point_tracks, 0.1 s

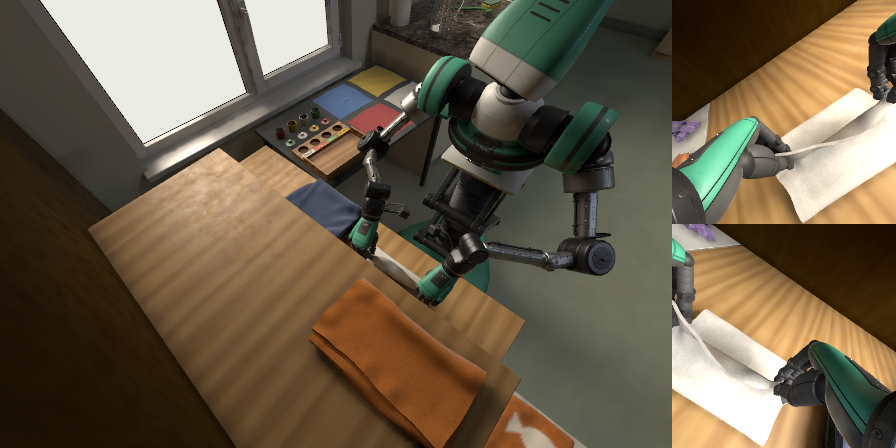R 112 100 988, 23 62 75, -62 69 -38, 0, tips 15 38 126, 21 52 126, 5 51 127, -13 47 121, -27 49 109. L 253 199 905, -2 44 90, 74 -60 31, 0, tips 15 -42 126, 22 -53 126, 4 -50 127, -11 -42 119, -28 -49 109. Base. Camera 949, -6 -58 -81
0: (363.9, 231.8, 0.897)
1: (371.3, 251.5, 0.991)
2: (367.8, 256.0, 0.984)
3: (0.015, 0.038, 0.126)
4: (0.021, 0.052, 0.126)
5: (0.005, 0.051, 0.127)
6: (-0.013, 0.047, 0.121)
7: (-0.027, 0.049, 0.109)
10: (432.1, 278.4, 0.797)
11: (421.9, 287.3, 0.908)
12: (417.5, 291.8, 0.902)
13: (0.015, -0.042, 0.126)
14: (0.022, -0.053, 0.126)
15: (0.004, -0.050, 0.127)
16: (-0.011, -0.042, 0.119)
17: (-0.028, -0.049, 0.109)
base: (0.000, 0.000, 0.000)

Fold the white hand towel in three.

0: (363.4, 232.1, 0.897)
1: (370.8, 251.7, 0.991)
2: (367.3, 256.2, 0.984)
3: (0.022, 0.087, 0.096)
4: (0.018, 0.026, 0.112)
5: (0.005, 0.036, 0.118)
10: (432.0, 278.7, 0.797)
11: (421.8, 287.6, 0.908)
12: (417.4, 292.1, 0.901)
13: (0.022, -0.091, 0.096)
14: (0.018, -0.023, 0.111)
15: (0.005, -0.034, 0.118)
16: (-0.012, -0.042, 0.119)
17: (-0.027, -0.049, 0.109)
